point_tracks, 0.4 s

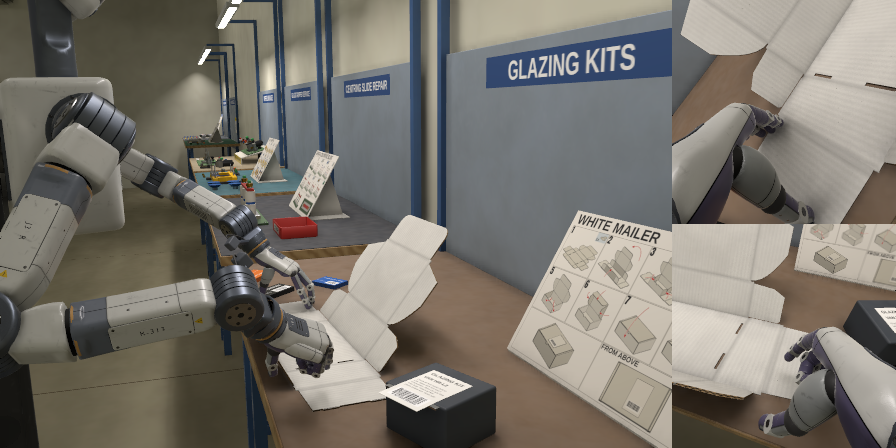R -59 235 1054, -9 76 64, 97 -7 22, 49, tips 15 3 124, 15 90 125, 6 43 75, -10 40 66, -21 39 60. L -123 191 1528, 6 98 18, -98 2 20, 96, tips 15 13 122, 21 -106 124, 4 -105 125, -13 -107 122, -28 -104 102. Base. Camera 480, -3 -98 -18
0: (303.3, 316.8, 0.978)
1: (278.5, 368.0, 1.047)
2: (319.7, 362.9, 1.062)
3: (0.015, 0.003, 0.124)
4: (0.015, 0.090, 0.125)
5: (0.006, 0.043, 0.075)
6: (-0.010, 0.040, 0.066)
7: (-0.021, 0.039, 0.060)
10: (279.9, 253.9, 1.506)
11: (260.6, 302.6, 1.540)
12: (307.3, 302.6, 1.517)
13: (0.015, 0.013, 0.122)
14: (0.021, -0.106, 0.124)
15: (0.004, -0.105, 0.125)
16: (-0.013, -0.107, 0.122)
17: (-0.028, -0.104, 0.102)
base: (0.000, 0.000, 0.000)

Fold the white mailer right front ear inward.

0: (300.7, 316.9, 1.013)
1: (276.8, 366.6, 1.082)
2: (316.6, 361.8, 1.097)
3: (0.015, 0.002, 0.124)
10: (278.5, 262.6, 1.513)
11: (259.6, 310.4, 1.546)
12: (302.9, 311.6, 1.525)
13: (0.014, 0.006, 0.123)
15: (0.004, -0.087, 0.127)
